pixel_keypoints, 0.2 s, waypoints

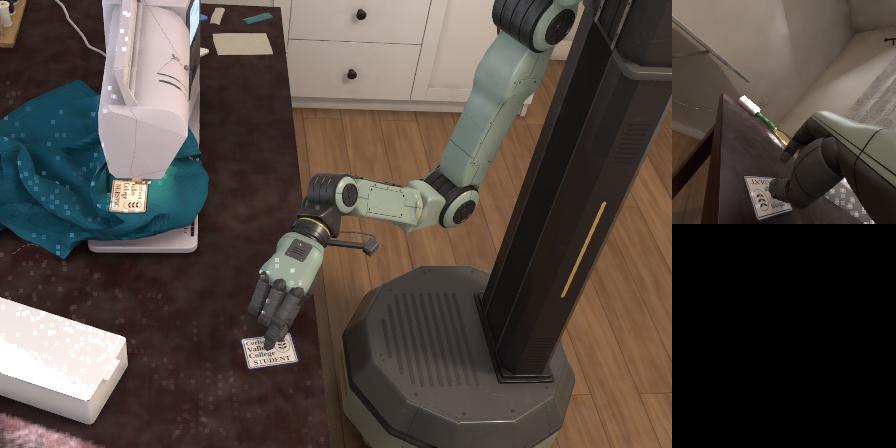R -97 180 1418, -35 92 19, -24 11 -97, 17, tips 19 31 148, 20 81 150, 8 53 90, -13 49 80. Camera 1166, 12 -71 -69

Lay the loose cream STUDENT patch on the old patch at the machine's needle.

R461569509442668507435676503t500500501i500500500m500500501r500500500
